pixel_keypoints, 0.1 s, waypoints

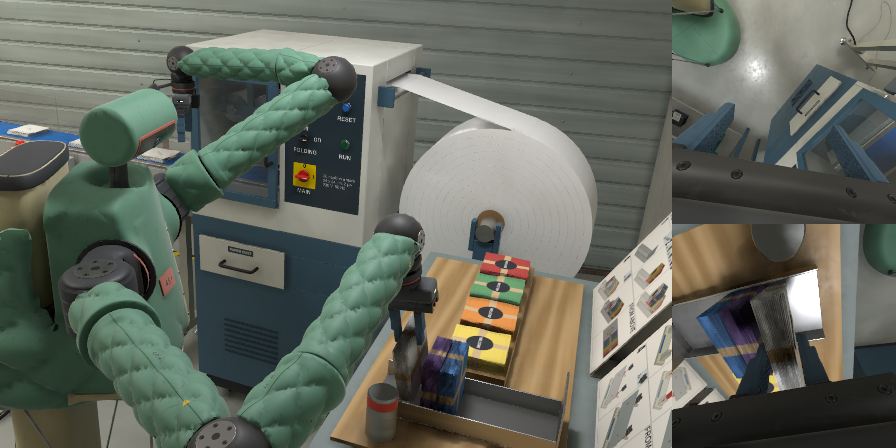R 136 208 1289, 14 88 46, -92 -6 38, 31. L -448 -271 2062, -4 92 38, -3 -38 92, 110. Base. Camera 837, 4 -92 -38

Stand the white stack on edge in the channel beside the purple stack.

R567591506583676503560671501 L348303499353354499345371499 B500500500
